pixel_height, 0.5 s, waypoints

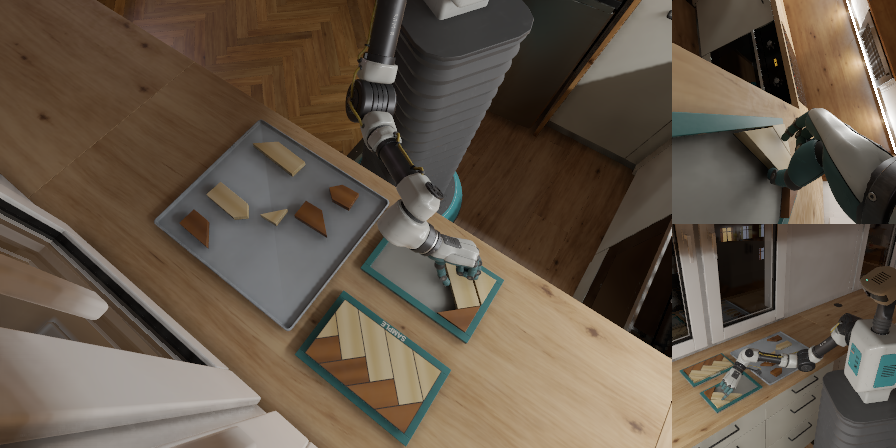R 275 820 234, 28 82 -50, 96 -24 15, 33, tips 15 12 124, 15 75 126, 6 45 63, -10 42 56, -22 42 51. Base. Camera 851, -1 91 41, 100 1 0

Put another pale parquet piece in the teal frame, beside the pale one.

R468275032500500500519t500489500i500518500m500499510r500498507l501498505 B500500500
